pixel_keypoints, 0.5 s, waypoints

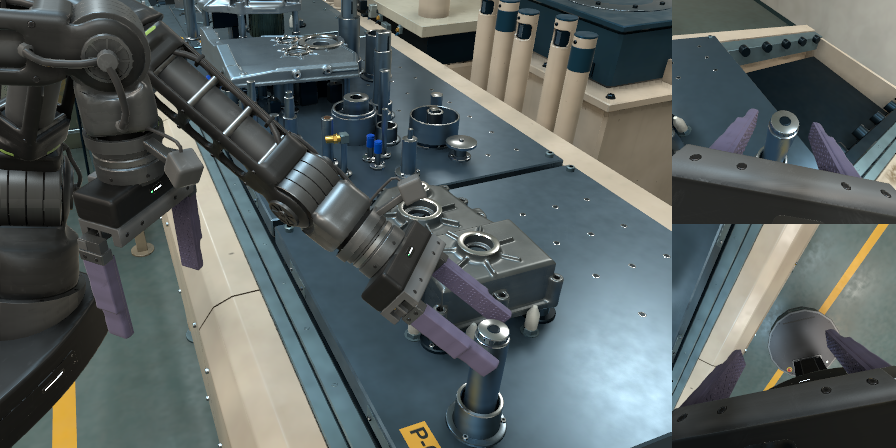R -191 69 646, 0 83 55, -41 51 -76, 110. L 170 124 663, 79 62 2, -39 51 -76, 70. Camera 617, 0 -83 -55

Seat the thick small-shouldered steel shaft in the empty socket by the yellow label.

R302451500358545500281652500 L510494496584634496605561497
